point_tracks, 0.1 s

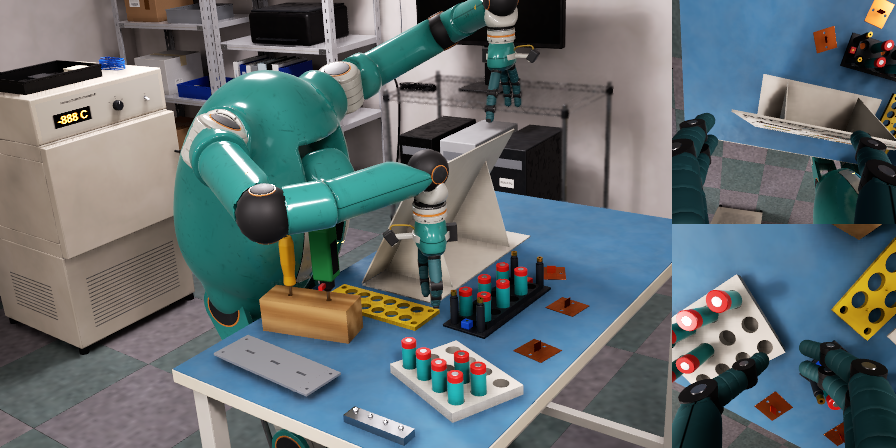R 177 126 1535, 8 93 36, -3 -36 93, 29, tips 0 -23 145, 12 23 146, -12 22 147. L 371 -261 1901, 8 93 35, -50 34 -79, 126, tips 0 75 145, 12 -74 147, -12 -74 147. Base. Camera 793, -8 -93 -35
0: (429.7, 231.2, 1.492)
1: (434.5, 298.5, 1.513)
2: (430.8, 286.8, 1.558)
3: (0.000, -0.023, 0.145)
4: (0.012, 0.023, 0.146)
5: (-0.012, 0.022, 0.147)
10: (500.3, 52.8, 1.859)
11: (489.1, 114.4, 1.843)
12: (511.9, 99.2, 1.959)
13: (0.000, 0.075, 0.145)
14: (0.012, -0.074, 0.147)
15: (-0.012, -0.074, 0.147)
base: (0.000, 0.000, 0.000)

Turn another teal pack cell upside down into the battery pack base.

0: (415.5, 242.2, 1.454)
1: (419.2, 311.3, 1.473)
2: (418.2, 299.0, 1.518)
